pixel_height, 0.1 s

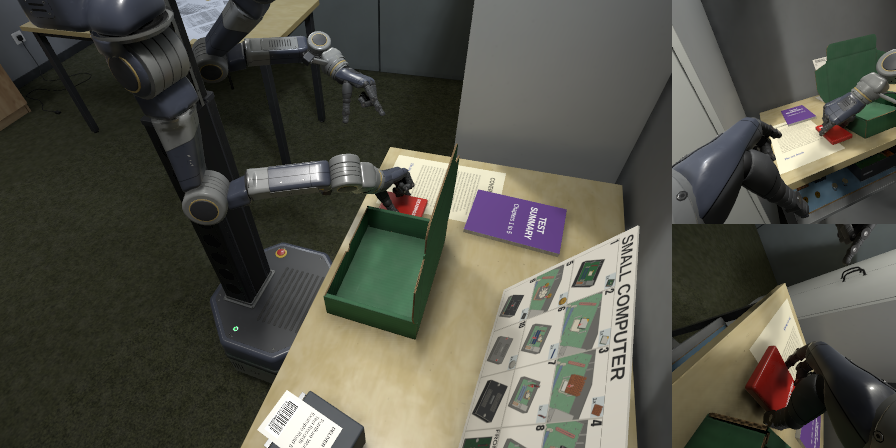R 101 761 771, 51 85 -15, 34 -4 94, 48, tips 16 3 125, 16 88 126, 6 44 68, -9 40 61, -21 39 54. L 18 655 1016, 12 82 -56, -85 37 36, 71, tips 15 12 123, 15 -104 124, 6 -44 75, -10 -40 67, -21 -39 59. Base. Camera 786, -6 73 68, 100 9 0

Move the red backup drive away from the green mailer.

R402193060500500500485t500520499i501481499m500500497r500500497l500501498 L362115131500500500501t500500500i500498500m500500500r500500500l500500501 B500500500
